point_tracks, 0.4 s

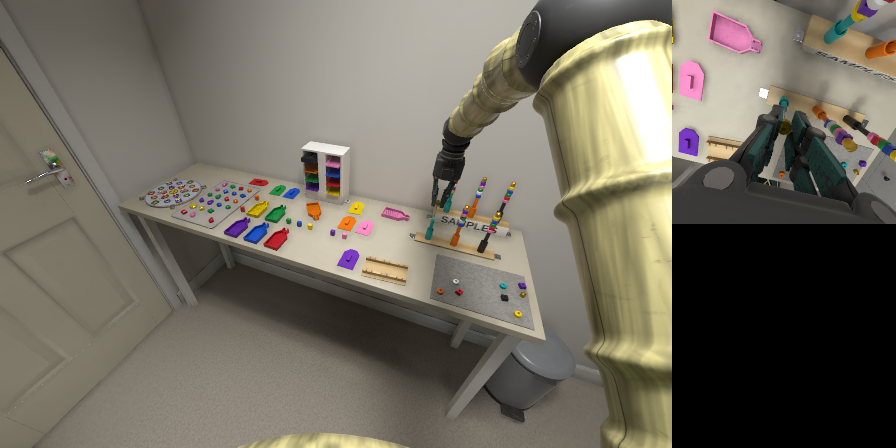R 342 -83 875, 0 78 62, 93 23 -29, 14. Camera 1456, 0 -79 -62
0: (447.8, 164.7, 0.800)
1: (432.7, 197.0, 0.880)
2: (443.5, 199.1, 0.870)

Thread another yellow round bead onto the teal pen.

0: (443.5, 179.6, 0.831)
1: (431.5, 209.9, 0.908)
2: (437.6, 211.2, 0.902)
